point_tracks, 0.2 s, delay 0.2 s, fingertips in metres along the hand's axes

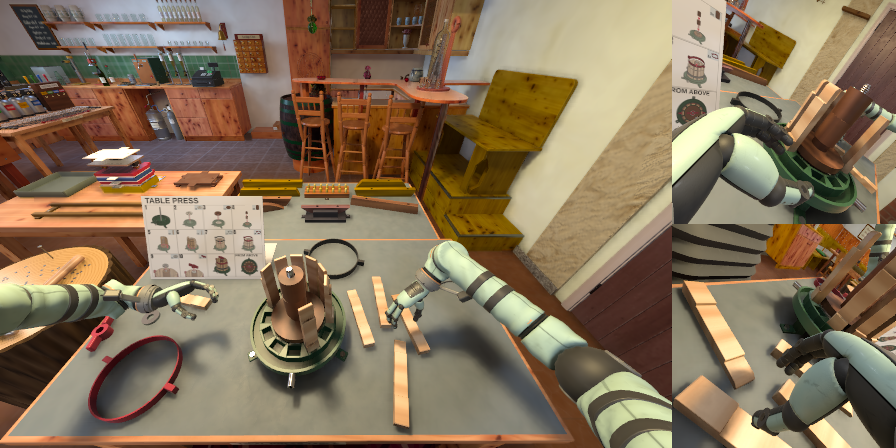R 184 257 598, 0 89 45, -97 11 -21, 51, tips 12 7 105, 20 71 106, 6 71 105. L -321 199 541, 85 47 -24, -49 53 -69, 42, tips 13 -12 104, 20 -66 105, 5 -67 106. Base. Head 0 32. Camera 631, 0 -79 -62
0: (410.6, 284.8, 0.544)
1: (415.8, 316.9, 0.605)
2: (391.7, 322.1, 0.590)
3 thumb: (0.012, 0.007, 0.105)
4 index: (0.020, 0.071, 0.106)
5 middle: (0.006, 0.071, 0.105)
10: (168.7, 278.9, 0.570)
11: (189.8, 315.9, 0.519)
12: (213.2, 295.6, 0.562)
13 thumb: (0.013, -0.012, 0.104)
14 index: (0.020, -0.066, 0.105)
15 middle: (0.005, -0.067, 0.106)
base: (0.000, 0.000, 0.000)
head: (-0.002, 0.560)

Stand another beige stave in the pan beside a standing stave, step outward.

0: (413.8, 279.9, 0.580)
1: (423.9, 315.2, 0.623)
2: (400.2, 320.2, 0.612)
10: (168.7, 278.9, 0.570)
11: (189.7, 315.9, 0.519)
12: (213.2, 295.6, 0.562)
14 index: (0.020, -0.067, 0.105)
head: (-0.005, 0.560)
